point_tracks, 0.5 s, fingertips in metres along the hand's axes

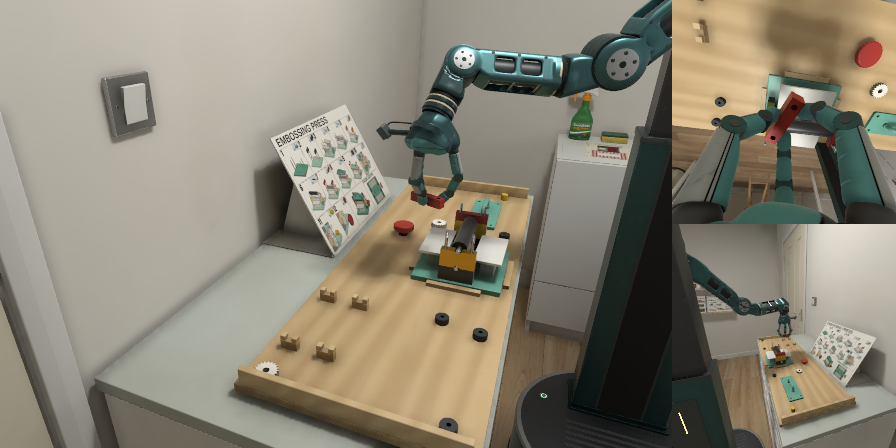R 179 -57 930, 0 90 43, 70 -31 64, 26, tips 0 -14 154, 22 12 153, -22 13 153. Base. Camera 528, -1 -91 -42
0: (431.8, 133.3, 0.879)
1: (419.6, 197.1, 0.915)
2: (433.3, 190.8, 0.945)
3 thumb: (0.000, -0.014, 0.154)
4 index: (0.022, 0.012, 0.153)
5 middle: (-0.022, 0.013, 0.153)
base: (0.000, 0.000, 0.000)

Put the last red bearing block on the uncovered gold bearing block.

0: (464.6, 152.4, 0.853)
1: (455.8, 216.9, 0.891)
2: (459.6, 210.8, 0.916)
3 thumb: (0.000, 0.010, 0.140)
4 index: (0.013, 0.008, 0.149)
5 middle: (-0.014, 0.008, 0.150)
